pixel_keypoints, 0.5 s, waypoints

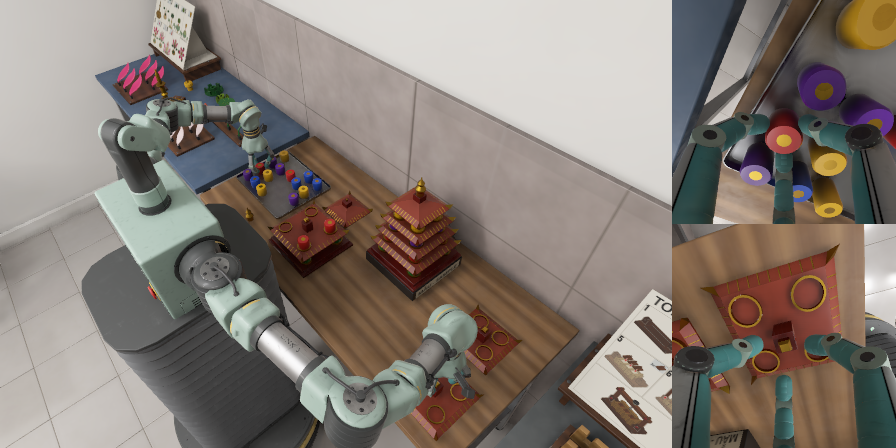R 244 367 1047, 6 68 73, -99 -5 12, 46, tips 0 -31 146, 27 15 146, -26 15 146. L -296 -226 1707, 6 67 74, 98 -18 9, 32, tips 0 24 146, 21 -12 147, -21 -12 147. Base. Camera 1118, -6 -68 -73

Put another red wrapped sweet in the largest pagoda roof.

R607693500617730500585726501t500500500i500500500m500499500 L417369491427405491418408492t500479491i475514486m525515486 B500500500
